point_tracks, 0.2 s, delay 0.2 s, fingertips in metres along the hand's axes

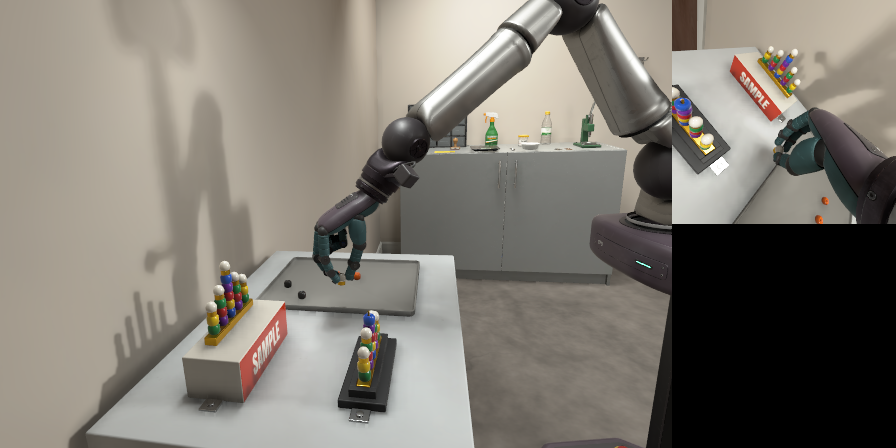R 10 81 741, 5 96 26, -99 8 -11, 7, tips 15 36 125, 24 59 125, 6 57 125, -10 40 58, -21 41 52. Base. Camera 365, -5 -96 -26
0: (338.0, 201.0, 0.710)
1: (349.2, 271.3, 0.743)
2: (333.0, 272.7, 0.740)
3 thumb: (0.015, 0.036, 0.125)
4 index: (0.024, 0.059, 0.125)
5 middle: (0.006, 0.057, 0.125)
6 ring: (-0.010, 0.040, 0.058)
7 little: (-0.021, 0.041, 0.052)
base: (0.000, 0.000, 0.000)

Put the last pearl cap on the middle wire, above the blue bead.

0: (355.0, 195.7, 0.606)
1: (365.0, 278.0, 0.638)
2: (351.0, 279.0, 0.637)
3 thumb: (0.016, 0.045, 0.121)
4 index: (0.023, 0.054, 0.124)
5 middle: (0.006, 0.052, 0.123)
6 ring: (-0.010, 0.041, 0.057)
7 little: (-0.021, 0.042, 0.051)
